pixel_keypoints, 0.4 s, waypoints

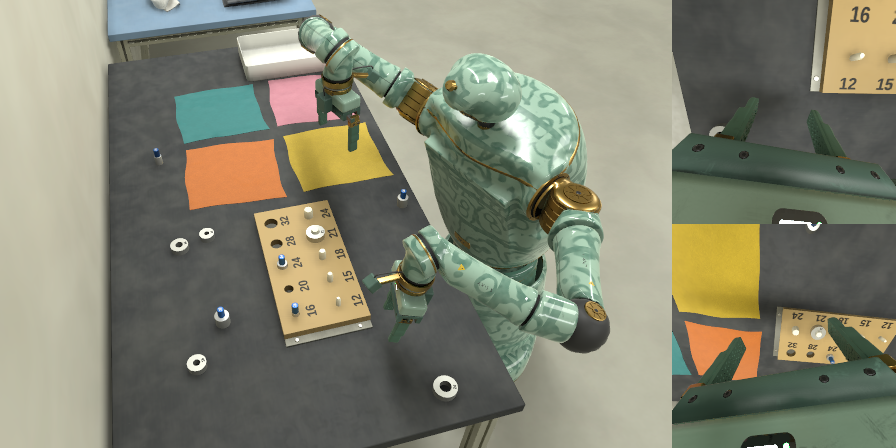R 3 -212 1376, 0 69 72, 57 59 -57, 110. L 111 191 1174, -23 68 69, -6 -72 69, 66. Base. Camera 1078, 0 -69 -72

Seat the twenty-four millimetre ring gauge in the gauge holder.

R500296500485342500517384500 L637654454606678457616738455
